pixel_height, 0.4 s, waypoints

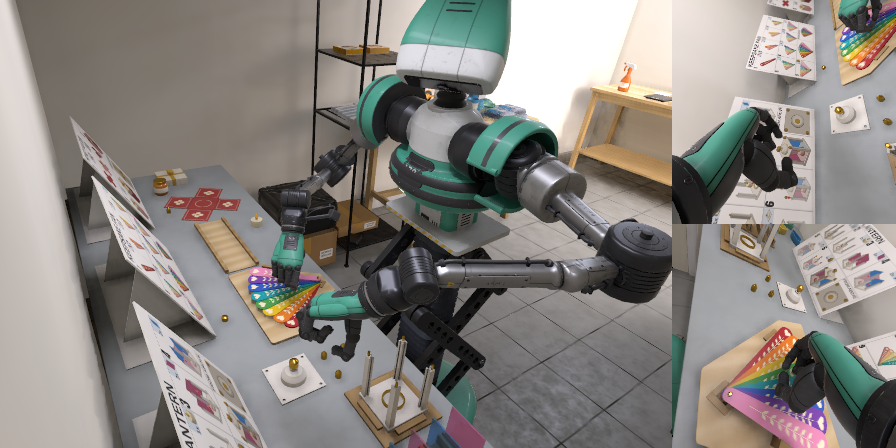R -65 708 926, 0 100 0, -7 0 -100, 0, tips 17 38 107, 18 57 108, 6 43 74, -10 40 66, -21 39 60. L 7 545 545, -24 95 -19, 86 12 -49, 19, tips 16 -23 106, 17 -71 108, 7 -43 74, -10 -40 66, -22 -39 59. Base. Camera 747, 3 49 87, 100 -6 0

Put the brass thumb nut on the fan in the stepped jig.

R291282049499510500509t500491501i499508500m500500500r500500500l500500500 L320348202500500500501i500500500m500500499r500500500l500500500 B500500500
